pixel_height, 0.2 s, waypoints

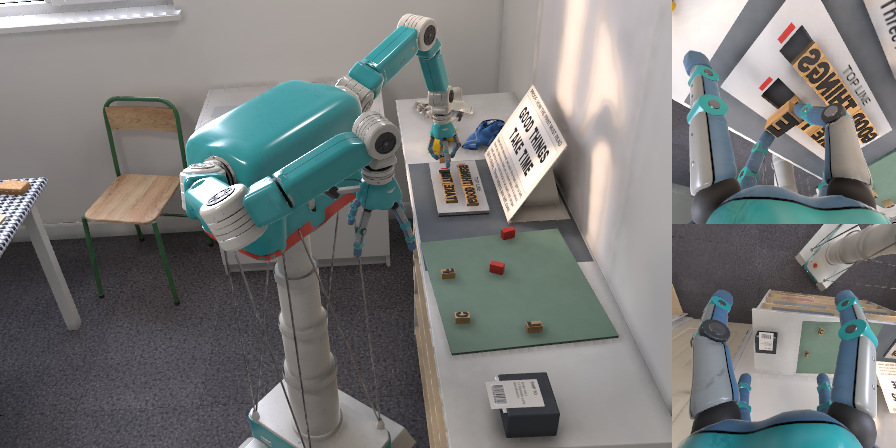R 26 801 1086, 0 100 0, 63 0 78, 126, tips 0 -73 123, 72 0 123, 0 72 123, -72 0 123. L 277 1200 2038, 6 99 -8, 100 -6 0, 35, tips 0 24 123, 89 0 114, 0 -25 123, -91 0 113. Base. Camera 1288, -4 58 81, 100 8 0

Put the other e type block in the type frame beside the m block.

R379230488500500500500 L444158074500501492485t500496500i504500496m500503500r496500497 B500500500
